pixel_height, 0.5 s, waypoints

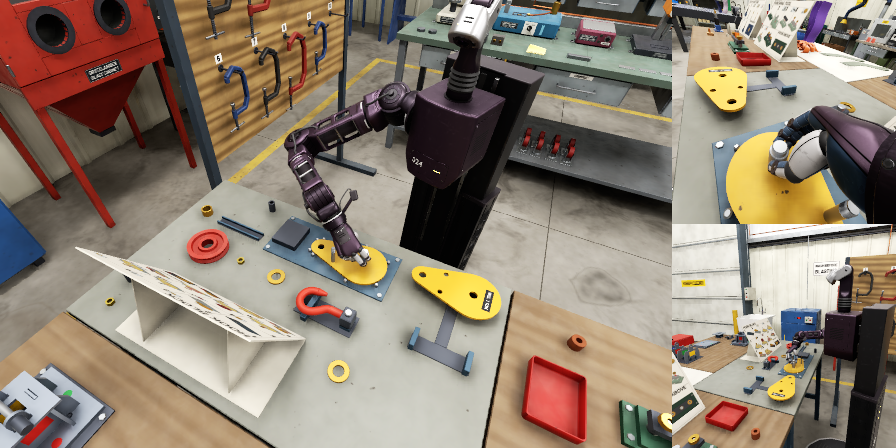R 91 729 605, 50 86 13, 24 1 -97, 18, tips 12 21 104, 21 51 105, 5 52 105, -8 35 47, -18 35 43. Base. Camera 787, 1 71 71, 100 -2 0

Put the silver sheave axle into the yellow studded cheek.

R363257048500500500486t502517495i498493498m500492496r500500500l500500500 B500500500
